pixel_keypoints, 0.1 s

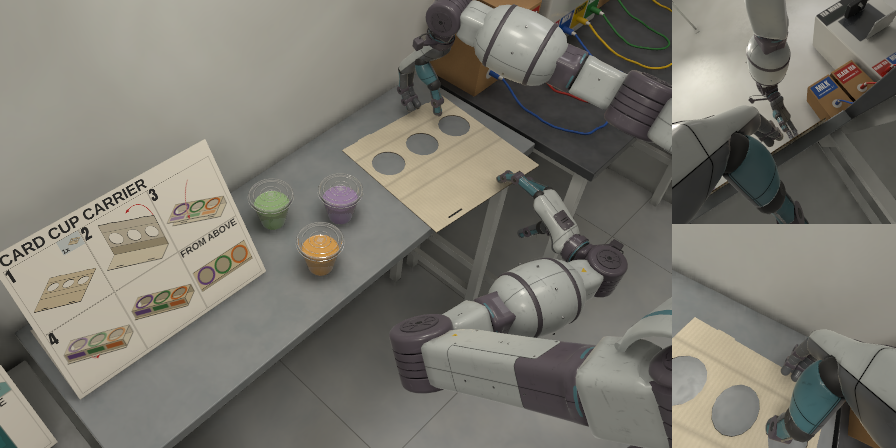R 212 -286 1660, 23 86 45, -56 -26 79, 70, tips 22 13 153, 30 103 155, 6 103 155. L 411 -43 1569, -50 -12 86, 33 89 32, 119, tips 22 14 152, 30 -130 154, 6 -130 154. Base. Camera 1982, 0 -65 -76

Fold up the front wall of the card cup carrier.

R573247513596322513570314515t500500500i500501500m500501500 L719479500685511500670429500i500500500m500500500 B500500500
